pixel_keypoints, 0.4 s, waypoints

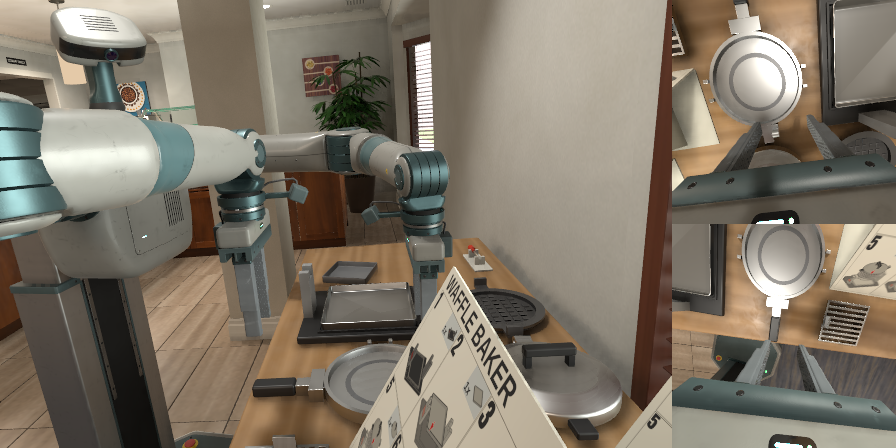R -123 150 672, 8 97 25, -6 25 -97, 50. L 155 169 737, 8 95 29, 6 -29 96, 84. Base. Camera 1217, -9 -96 -25

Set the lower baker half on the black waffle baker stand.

R432600572445681566438714572 L611559440606640442620688432 B500500500
